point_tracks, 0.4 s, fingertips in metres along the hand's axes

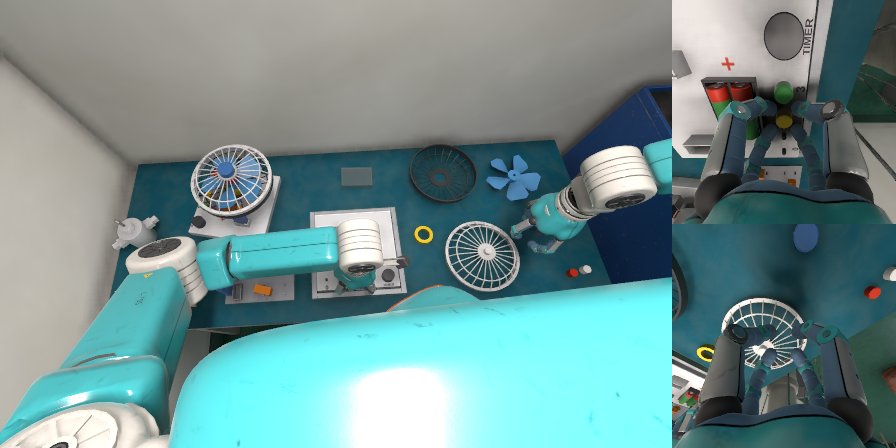R 393 19 626, 2 39 92, 10 92 -38, 28, tips 0 -21 123, 21 0 123, 0 21 123, -21 0 123. L 38 115 666, 1 38 92, 75 61 -26, 27, tips 0 20 122, 20 0 122, 0 -20 122, -20 0 122. Base. Camera 694, -2 -38 -93
0: (568.9, 206.9, 0.516)
1: (524.4, 221.6, 0.636)
2: (532.7, 243.8, 0.617)
3 thumb: (0.000, -0.021, 0.123)
4 index: (0.021, 0.000, 0.123)
5 middle: (0.000, 0.021, 0.123)
6 ring: (-0.021, 0.000, 0.123)
10: (355.3, 261.5, 0.556)
11: (360.8, 283.4, 0.660)
12: (344.4, 269.2, 0.673)
13 thumb: (0.000, 0.020, 0.122)
14 index: (0.020, 0.000, 0.122)
15 middle: (0.000, -0.020, 0.122)
16 ring: (-0.020, 0.000, 0.122)
base: (0.000, 0.000, 0.000)

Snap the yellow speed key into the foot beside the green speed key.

0: (568.8, 206.8, 0.516)
1: (524.4, 221.5, 0.636)
2: (532.6, 243.8, 0.617)
10: (355.8, 260.9, 0.551)
11: (363.6, 285.3, 0.654)
12: (342.3, 266.9, 0.670)
13 thumb: (0.000, 0.027, 0.125)
14 index: (0.028, 0.000, 0.124)
15 middle: (0.000, -0.026, 0.124)
16 ring: (-0.026, 0.000, 0.124)
